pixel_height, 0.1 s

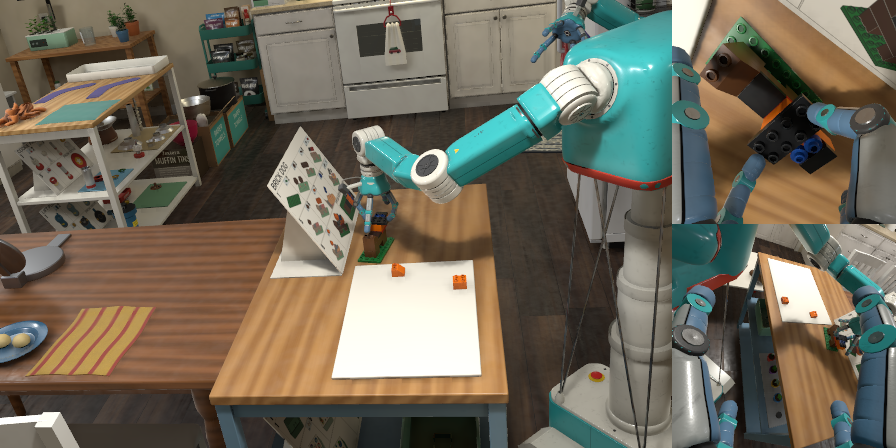R 515 494 1808, -49 48 -73, -71 27 66, 126, tips 0 -73 123, 72 0 123, 0 72 123, -72 0 123. L -3 826 1659, -1 100 -2, -93 0 36, 52, tips 0 33 122, 87 0 116, 0 -32 122, -86 0 116. Base. Camera 912, -6 45 89, 99 14 0

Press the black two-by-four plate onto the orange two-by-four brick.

R558052418 L377216085500500500524t500513501i505500496m500488501r493500494 B500500500
